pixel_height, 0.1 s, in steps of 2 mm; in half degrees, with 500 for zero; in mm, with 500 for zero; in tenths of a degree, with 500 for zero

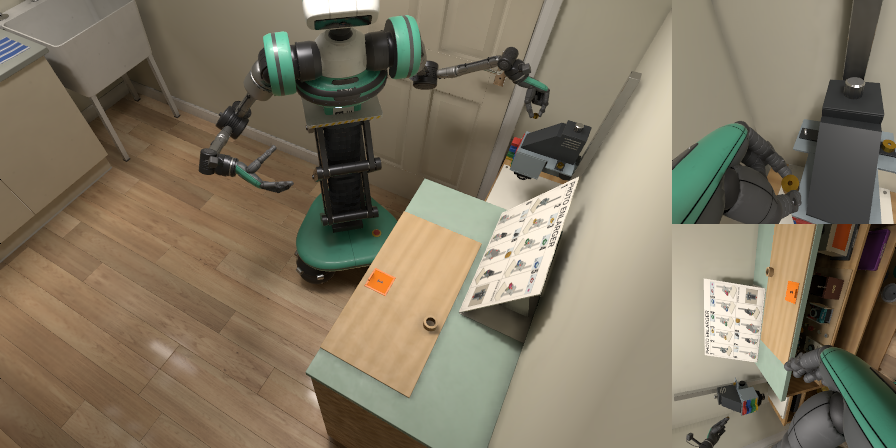R -209 961 924, 91 -16 38, 39 65 -65, 96, tips 15 -12 123, 21 106 124, 4 106 125, -13 107 122, -28 104 102. L 666 1045 1226, 8 87 -48, -99 2 -11, 6, tips 15 -32 124, 15 -61 126, 7 -45 63, -10 -43 56, -22 -42 51. Base. Camera 2064, -3 81 59, 100 4 0

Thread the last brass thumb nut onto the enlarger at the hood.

R280166551t500500500i500500500 L544109508500497499494t501490497i501510497m500501501r500500500l500500500 B500500500
